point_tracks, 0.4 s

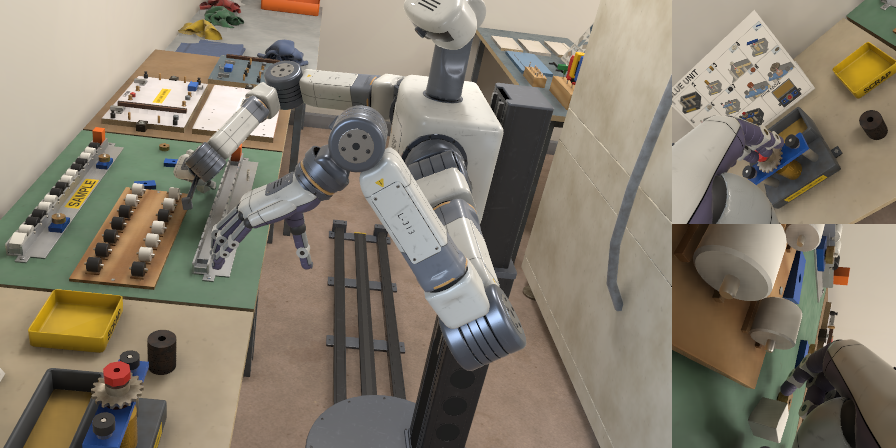R -349 -107 1766, 25 25 94, -90 -29 32, 32, tips 15 15 125, 15 80 126, 6 44 74, -10 40 66, -21 39 59. L -99 45 938, -12 87 48, 99 11 5, 96, tips 15 12 123, 21 -106 124, 4 -106 125, -13 -107 122, -28 -104 102. Base. Camera 813, 12 -87 -48
0: (179.3, 166.2, 1.654)
1: (209.0, 184.3, 1.758)
2: (192.2, 178.9, 1.774)
3: (0.015, 0.015, 0.125)
4: (0.015, 0.080, 0.126)
5: (0.006, 0.044, 0.074)
6: (-0.010, 0.040, 0.066)
7: (-0.021, 0.039, 0.059)
10: (269.6, 177.5, 0.881)
11: (305.1, 260.3, 0.941)
12: (221.1, 251.6, 0.935)
13: (0.015, 0.012, 0.123)
14: (0.021, -0.106, 0.124)
15: (0.004, -0.106, 0.125)
16: (-0.013, -0.107, 0.122)
17: (-0.028, -0.104, 0.102)
base: (0.000, 0.000, 0.000)

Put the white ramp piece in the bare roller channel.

0: (179.0, 169.3, 1.658)
1: (207.2, 186.9, 1.763)
2: (193.3, 182.3, 1.777)
3: (0.015, 0.020, 0.124)
4: (0.015, 0.071, 0.126)
5: (0.006, 0.044, 0.073)
6: (-0.010, 0.041, 0.066)
10: (269.7, 177.5, 0.881)
11: (305.2, 260.2, 0.942)
12: (221.2, 251.5, 0.935)
